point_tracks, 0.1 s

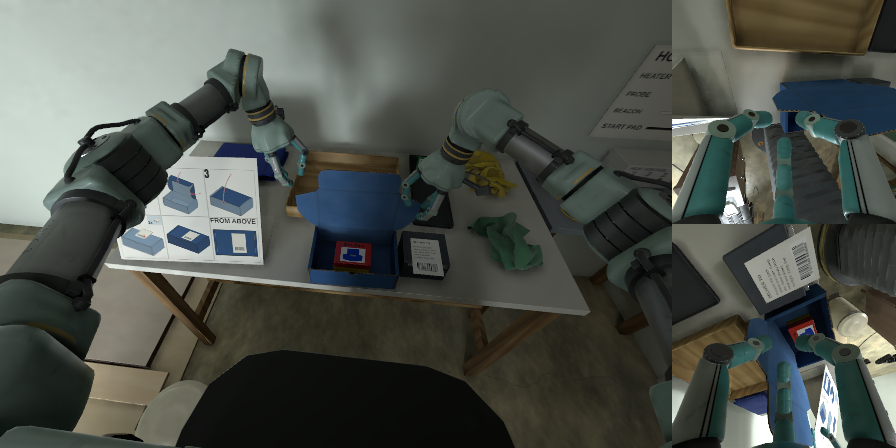R 196 -41 669, -24 63 74, -84 24 -48, 32, tips 0 -24 147, 21 12 147, -21 12 147. L -112 -122 697, 26 66 70, 88 -46 12, 32, tips 0 24 147, 21 -12 147, -21 -11 146. Base. Head 6 48. Camera 690, 0 -66 -75
0: (444.2, 166.4, 0.580)
1: (425.2, 203.5, 0.681)
2: (409.8, 208.2, 0.656)
3: (0.000, -0.024, 0.147)
4: (0.021, 0.012, 0.147)
5: (-0.021, 0.012, 0.147)
10: (269.3, 130.6, 0.613)
11: (299.1, 169.3, 0.700)
12: (280.3, 178.6, 0.694)
13: (0.000, 0.024, 0.147)
14: (0.021, -0.012, 0.147)
15: (-0.021, -0.011, 0.146)
base: (0.000, 0.000, 0.000)
head: (0.109, 0.838)

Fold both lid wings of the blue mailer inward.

0: (447.4, 151.5, 0.605)
1: (428.4, 190.0, 0.705)
2: (412.6, 192.5, 0.682)
4: (0.021, 0.012, 0.146)
10: (274.6, 140.5, 0.633)
11: (303.0, 176.7, 0.721)
12: (284.7, 185.9, 0.715)
15: (-0.021, -0.012, 0.147)
head: (0.107, 0.838)
